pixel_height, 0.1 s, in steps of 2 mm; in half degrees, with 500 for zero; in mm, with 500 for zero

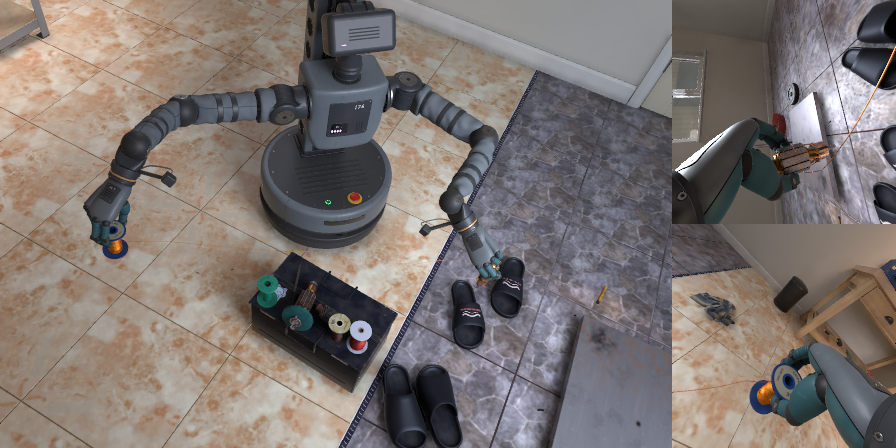R -394 1090 791, -13 99 -6, -44 -11 -89, 28, tips 15 25 123, 24 70 125, 7 65 125, -10 43 55, -22 42 50. L 554 1221 861, 69 72 6, -13 4 99, 34, tips 17 -21 125, 24 -72 125, 6 -69 125, -10 -43 56, -22 -42 51. Camera 1595, 9 78 62, 99 -11 0

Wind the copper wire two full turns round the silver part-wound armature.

R108238250497501501485t501524493i498485496m499487494r500500500l500500500 L487263188510514501485t502465488i498519495m500516493r500501500l501501501
